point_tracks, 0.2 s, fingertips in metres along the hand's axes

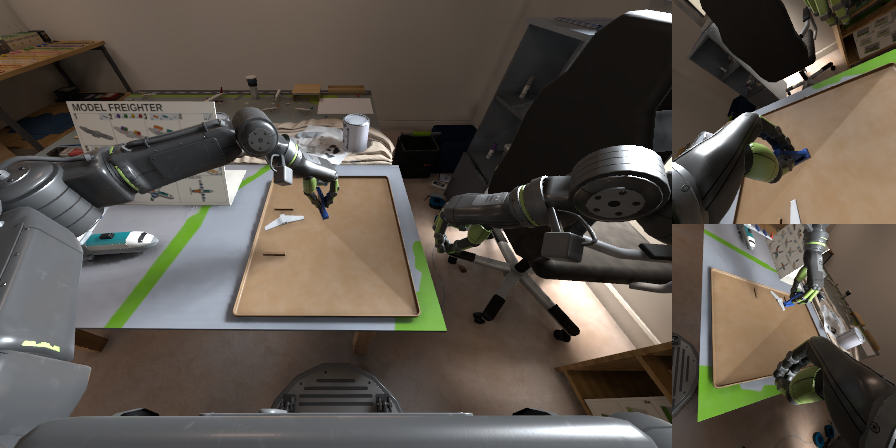R 213 43 428, 0 66 75, -77 -48 42, 0, tips 16 44 122, 24 54 125, 5 49 124, -10 41 61, -22 40 55. L -33 -54 549, 1 63 78, -93 30 -23, 3, tips 15 -37 124, 24 -54 125, 7 -55 125, -10 -43 57, -22 -42 52. Base. Head 0 49. Camera 532, 0 -65 -76
0: (476.6, 199.4, 0.338)
1: (451.9, 248.5, 0.424)
2: (441.7, 243.0, 0.433)
3 thumb: (0.016, 0.044, 0.122)
4 index: (0.024, 0.054, 0.125)
5 middle: (0.005, 0.049, 0.124)
6 ring: (-0.010, 0.041, 0.061)
7 little: (-0.022, 0.040, 0.055)
10: (317.9, 158.9, 0.456)
11: (316.9, 202.1, 0.546)
12: (325.8, 199.4, 0.552)
13 thumb: (0.015, -0.037, 0.124)
14 index: (0.024, -0.054, 0.125)
15 middle: (0.007, -0.055, 0.125)
16 ring: (-0.010, -0.043, 0.057)
17 little: (-0.022, -0.042, 0.052)
base: (0.000, 0.000, 0.000)
head: (-0.001, 0.860)

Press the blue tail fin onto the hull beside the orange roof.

0: (476.3, 199.6, 0.338)
1: (452.0, 248.7, 0.424)
2: (441.5, 243.2, 0.433)
3 thumb: (0.016, 0.045, 0.122)
4 index: (0.024, 0.053, 0.125)
5 middle: (0.005, 0.050, 0.125)
7 little: (-0.021, 0.040, 0.054)
10: (287.3, 162.9, 0.449)
11: (292.4, 206.1, 0.539)
12: (299.9, 202.4, 0.546)
13 thumb: (0.015, -0.038, 0.124)
14 index: (0.024, -0.053, 0.125)
15 middle: (0.007, -0.054, 0.125)
16 ring: (-0.010, -0.042, 0.059)
17 little: (-0.021, -0.041, 0.054)
